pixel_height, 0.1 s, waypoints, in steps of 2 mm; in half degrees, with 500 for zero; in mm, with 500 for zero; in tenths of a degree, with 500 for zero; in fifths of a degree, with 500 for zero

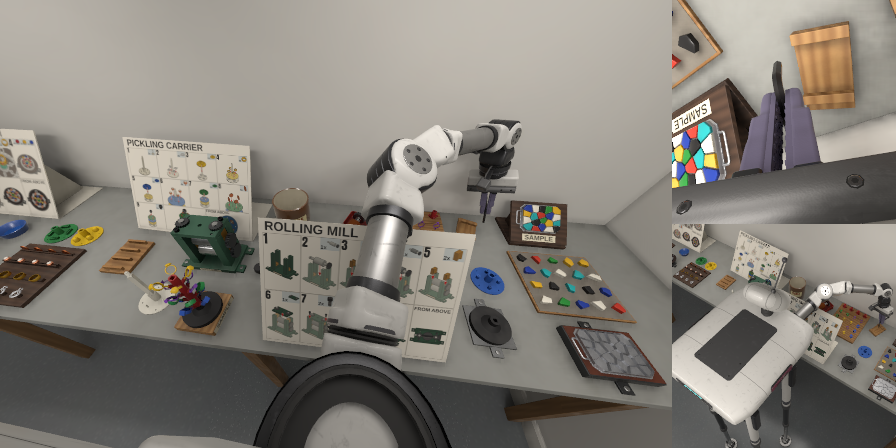R 452 453 505, 24 96 -13, -85 27 44, 5. Base. Head 9 46. Camera 1458, 0 72 70, 100 0 0

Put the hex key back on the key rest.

R479216485500499500495 B500500500 E499500
